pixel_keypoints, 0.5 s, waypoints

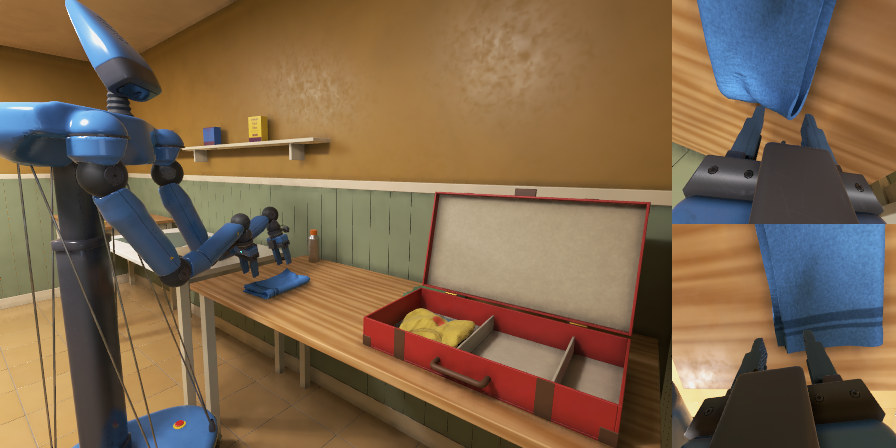R -354 198 1462, 8 91 41, 80 19 -57, 50. L -238 172 1617, 26 95 15, -78 11 62, 50. Base. Camera 1308, 0 -99 -16

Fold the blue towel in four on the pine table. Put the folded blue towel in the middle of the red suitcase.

R409532500 L440518500
